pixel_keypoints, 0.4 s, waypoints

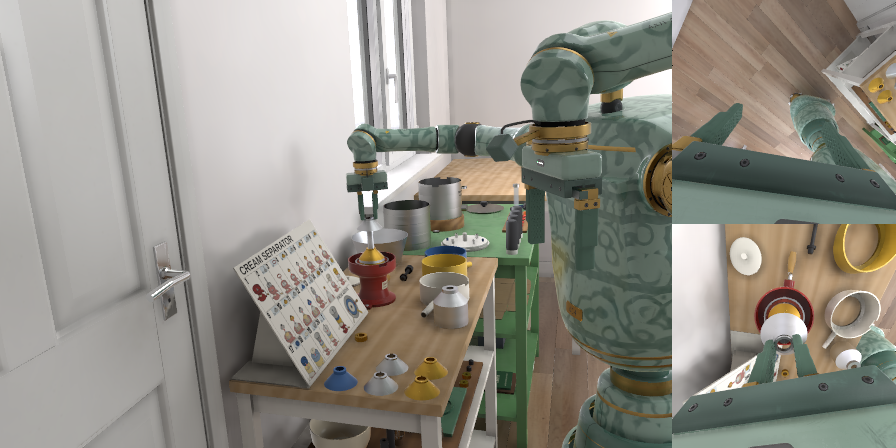R 92 -25 1787, 8 97 24, 100 -8 2, 25. L 277 27 794, 8 97 24, -16 -23 96, 110. Base. Camera 662, -8 -97 -24

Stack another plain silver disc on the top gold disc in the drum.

R530436503527499503538497503 L721388500 B500500500
